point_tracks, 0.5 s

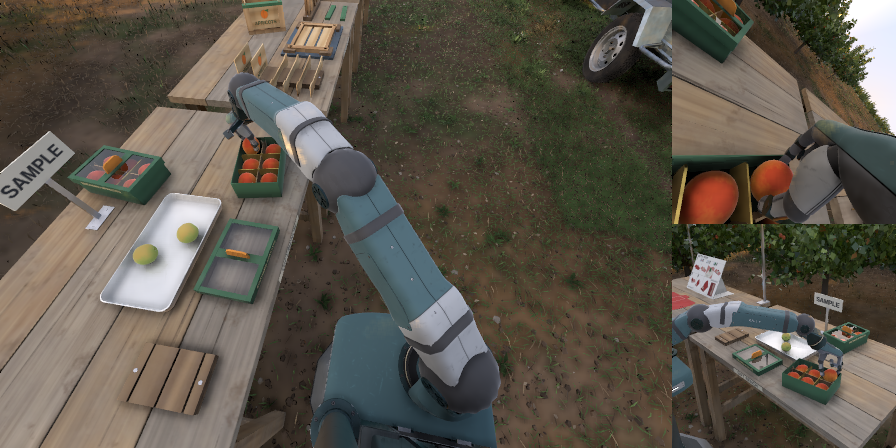R -271 -254 776, 10 45 89, -73 -57 37, 30, tips 15 13 124, 15 74 125, 6 44 65. Base. Camera 594, 0 -54 -84
0: (229.5, 108.0, 0.669)
1: (252.7, 144.8, 0.767)
2: (243.0, 137.5, 0.785)
3: (0.015, 0.013, 0.124)
4: (0.015, 0.074, 0.125)
5: (0.006, 0.044, 0.065)
base: (0.000, 0.000, 0.000)

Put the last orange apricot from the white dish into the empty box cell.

0: (230.5, 110.2, 0.675)
1: (253.3, 146.2, 0.773)
2: (244.1, 139.3, 0.791)
3: (0.015, 0.014, 0.124)
